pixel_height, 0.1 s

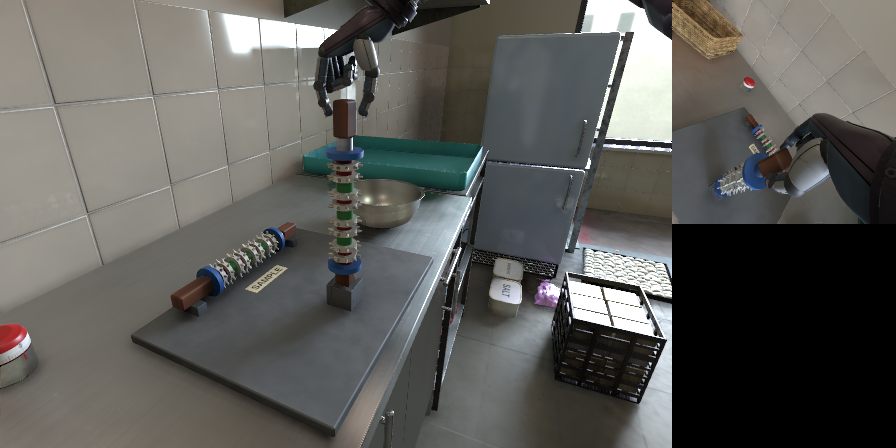R 11 54 506, 1 100 0, -98 1 18, 20, tips 12 16 104, 13 61 105, 6 37 54, -8 34 49, -18 34 44. Base. Camera 372, 0 40 92, 100 1 0

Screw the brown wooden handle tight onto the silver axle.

R344106318500448500503t500498500i500503500m500499505r500499504l500499504 B500500500
